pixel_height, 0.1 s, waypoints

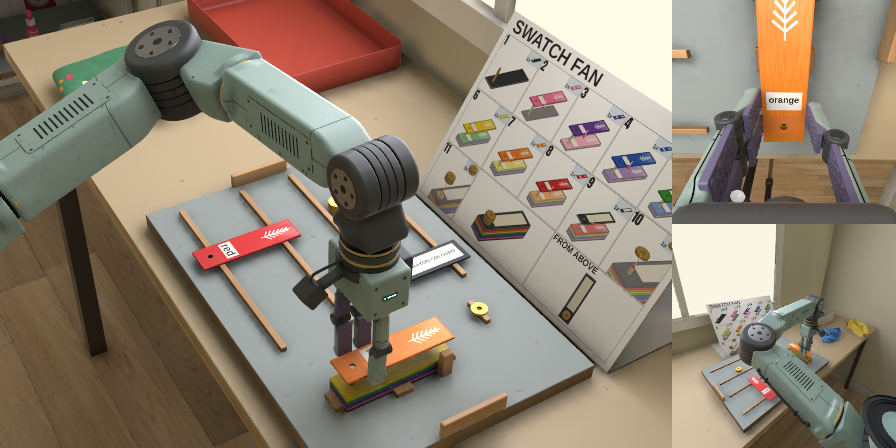R 42 816 776, 0 100 0, 51 0 -86, 39. Base. Camera 903, 1 63 78, 100 -1 0

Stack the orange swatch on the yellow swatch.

R364357077500499500491 B500499500
